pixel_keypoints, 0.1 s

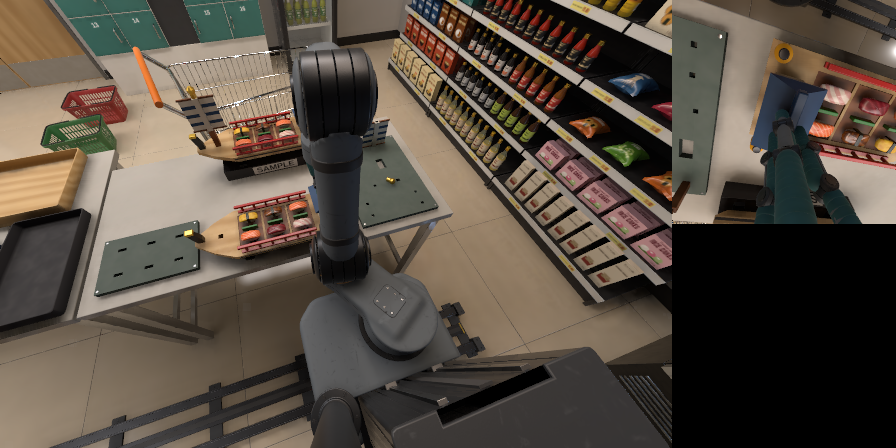R -36 -107 738, -1 53 85, -24 82 -51, 19. Base. Camera 726, 0 -53 -85

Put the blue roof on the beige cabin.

R486406506488445499487453511 B500500500
